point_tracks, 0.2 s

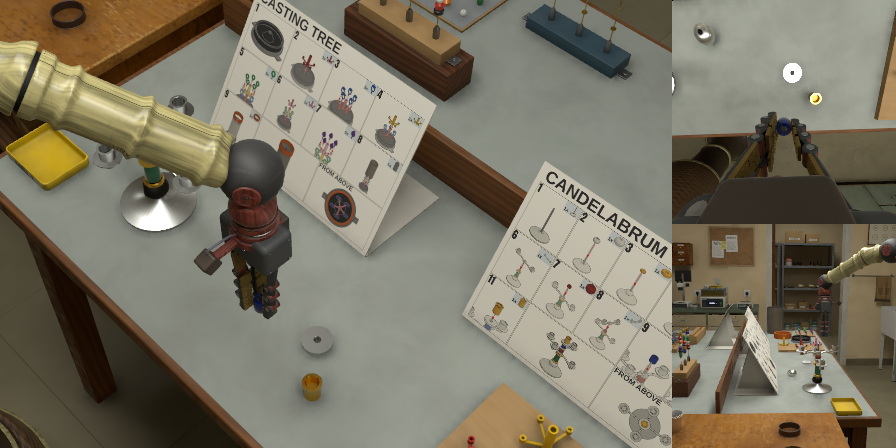R -108 109 1435, -1 62 79, 71 56 -43, 22. Camera 1382, 1 -62 -78
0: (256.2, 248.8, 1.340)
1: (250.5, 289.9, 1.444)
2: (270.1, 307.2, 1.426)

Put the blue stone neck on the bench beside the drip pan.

0: (258.3, 274.3, 1.384)
1: (255.4, 314.4, 1.485)
2: (269.9, 327.3, 1.472)
